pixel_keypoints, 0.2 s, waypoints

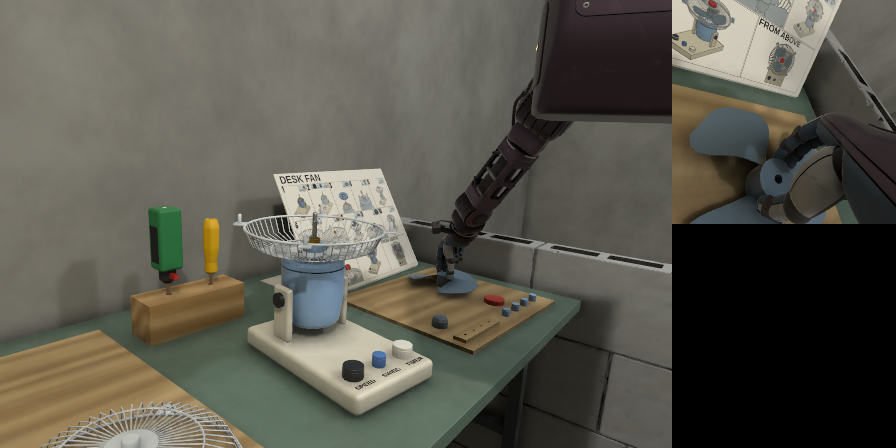R 266 119 1110, -4 98 20, -9 -20 98, 35, tips 13 15 105, 20 62 106, 5 62 106, -8 34 55, -18 33 50. Base. Camera 363, 4 -98 -20

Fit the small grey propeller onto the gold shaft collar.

R612499500610575507605567493t499500500i500494500m500499500l500500500 B500500500
